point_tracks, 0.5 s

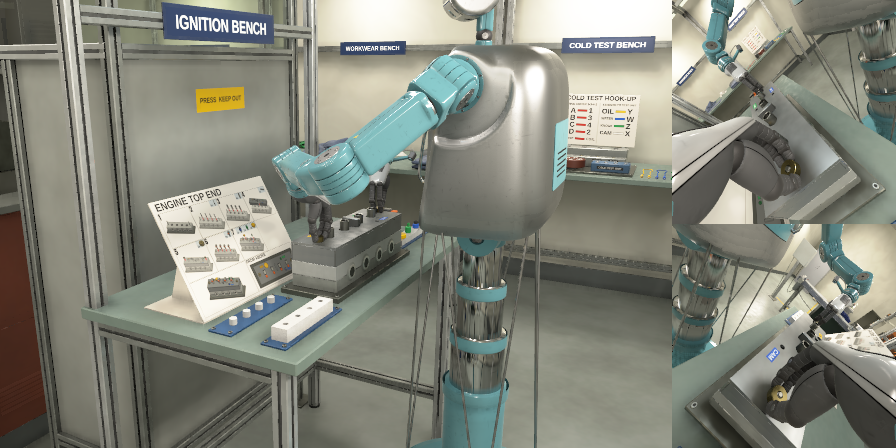R 132 -51 1882, 1 97 25, -40 23 -89, 18, tips 15 27 124, 24 59 126, 7 62 125. L -44 29 1567, 0 97 25, -45 22 -87, 19, tips 16 -30 124, 24 -64 125, 6 -65 125. Base. Camera 572, 0 -97 -25
0: (378.8, 166.9, 1.852)
1: (380.5, 204.8, 1.899)
2: (376.3, 207.4, 1.865)
3: (0.015, 0.027, 0.124)
4: (0.024, 0.059, 0.126)
5: (0.007, 0.062, 0.125)
10: (317.0, 187.7, 1.538)
11: (313.8, 236.2, 1.551)
12: (321.0, 232.6, 1.584)
13: (0.016, -0.030, 0.124)
14: (0.024, -0.064, 0.125)
15: (0.006, -0.065, 0.125)
base: (0.000, 0.000, 0.000)

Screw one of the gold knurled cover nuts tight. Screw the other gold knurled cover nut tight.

0: (378.8, 166.9, 1.853)
1: (381.7, 205.7, 1.888)
2: (375.0, 206.5, 1.877)
3: (0.016, 0.035, 0.122)
4: (0.023, 0.053, 0.124)
5: (0.006, 0.056, 0.124)
10: (317.3, 187.5, 1.539)
11: (313.4, 234.6, 1.563)
12: (322.2, 233.6, 1.573)
13: (0.015, -0.039, 0.122)
14: (0.023, -0.061, 0.124)
15: (0.006, -0.059, 0.123)
